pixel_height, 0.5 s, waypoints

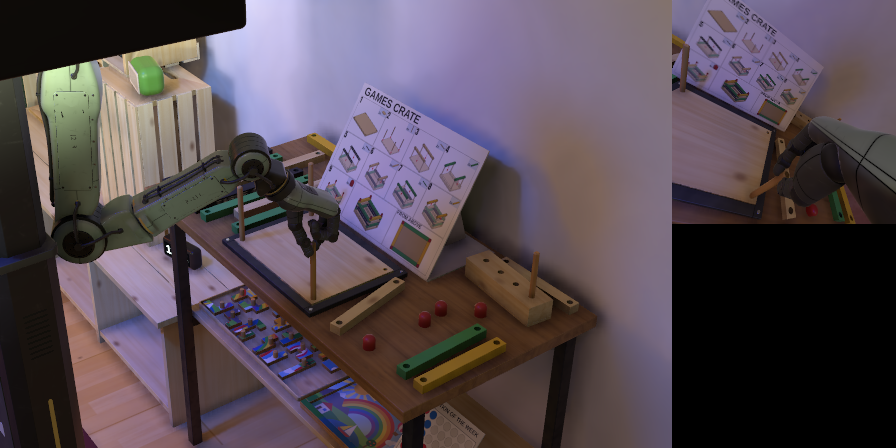R -43 1147 1800, 1 100 0, 93 -1 36, 0, tips 11 45 148, 28 64 149, 8 54 84, -13 50 74. Base. Camera 1289, 0 52 85, 100 0 0

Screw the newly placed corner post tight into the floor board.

R312245142500500500500t511506497i495496498m500500499r500499500 B500500500
